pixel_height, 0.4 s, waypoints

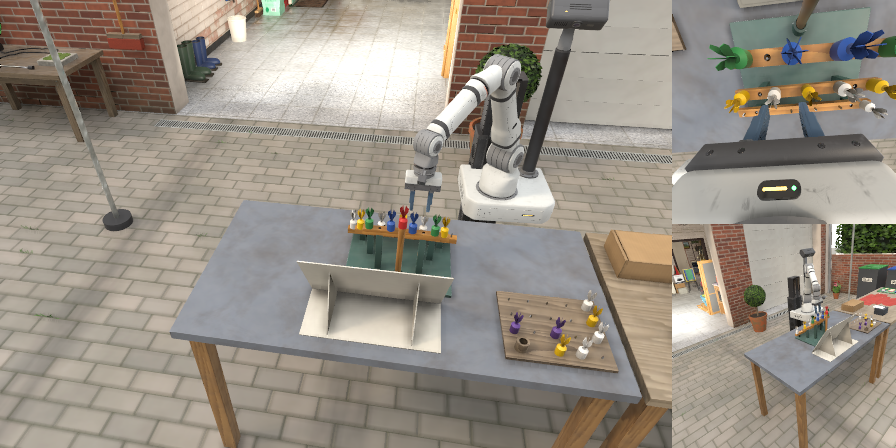R 263 894 1213, -2 100 -8, -99 0 17, 42. Base. Camera 1126, -1 62 78, 100 1 0

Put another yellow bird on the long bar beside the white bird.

R465224222493499500500 B500500500
